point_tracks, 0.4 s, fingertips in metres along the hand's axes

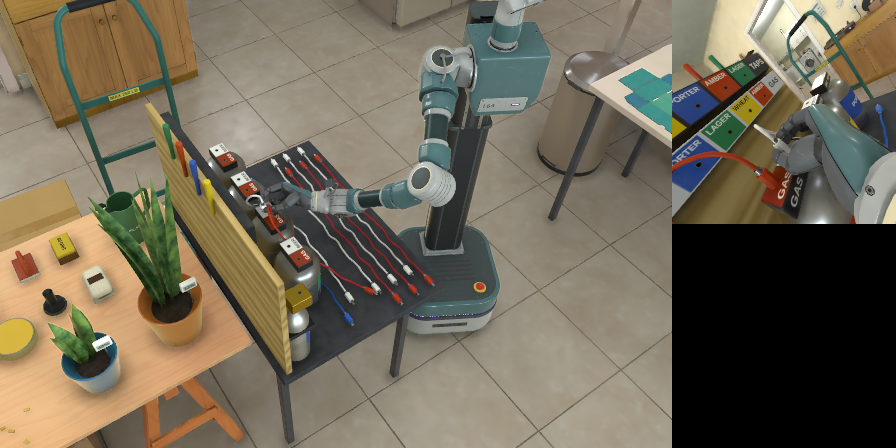R -204 -52 1876, -84 48 -26, -55 -72 43, 16, tips 18 33 124, 23 65 125, 8 64 125, -10 43 55, -22 42 51. Base. Camera 2334, 1 -64 -77
0: (299.8, 185.7, 1.907)
1: (267.5, 209.4, 1.868)
2: (261.2, 200.6, 1.884)
3 thumb: (0.018, 0.033, 0.124)
4 index: (0.023, 0.065, 0.125)
5 middle: (0.008, 0.064, 0.125)
6 ring: (-0.010, 0.043, 0.055)
7 little: (-0.022, 0.042, 0.051)
base: (0.000, 0.000, 0.000)

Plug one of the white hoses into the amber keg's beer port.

0: (298.8, 178.3, 1.867)
1: (266.3, 205.6, 1.854)
2: (259.6, 194.5, 1.865)
3 thumb: (0.016, 0.030, 0.124)
4 index: (0.023, 0.064, 0.125)
5 middle: (0.008, 0.065, 0.125)
6 ring: (-0.010, 0.040, 0.058)
7 little: (-0.022, 0.041, 0.053)
